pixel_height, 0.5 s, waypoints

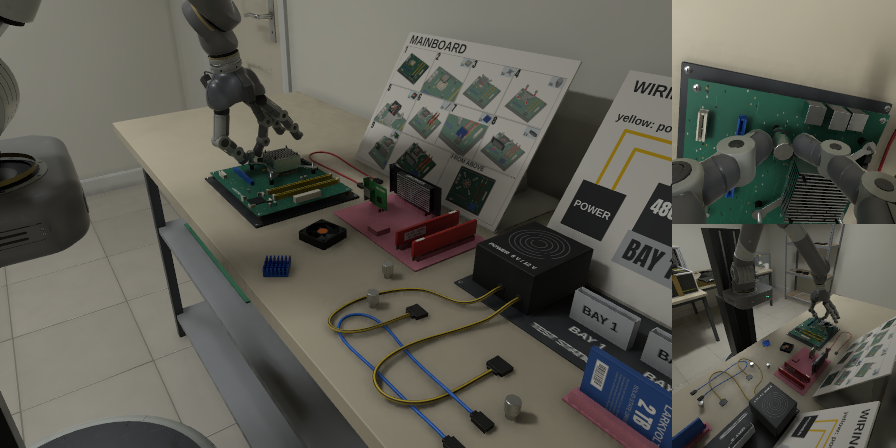R -189 374 1030, 13 99 11, 73 -17 67, 16, tips 0 -22 175, 30 104 172, 0 17 178, -30 106 171. Camera 434, -1 47 88, 100 2 0

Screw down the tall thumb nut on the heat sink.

R249150059500402500506t500498500i500516489m500504500r500515489
